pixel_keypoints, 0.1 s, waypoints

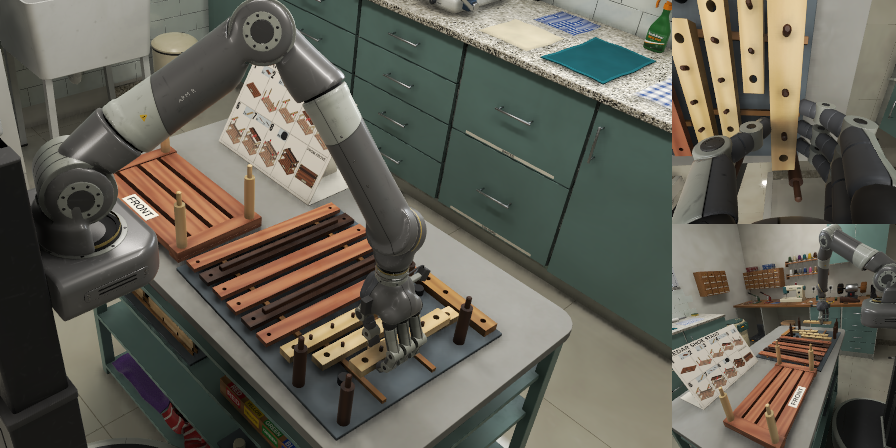R 93 238 1401, -4 82 57, 63 46 -62, 30, tips 0 -27 175, 30 25 178, 0 26 178, -30 27 178. Base. Camera 1131, 8 -80 -59

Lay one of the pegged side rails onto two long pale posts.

R529542498519609494531623501t500521492i500489497m500488496r500489497 B500500500
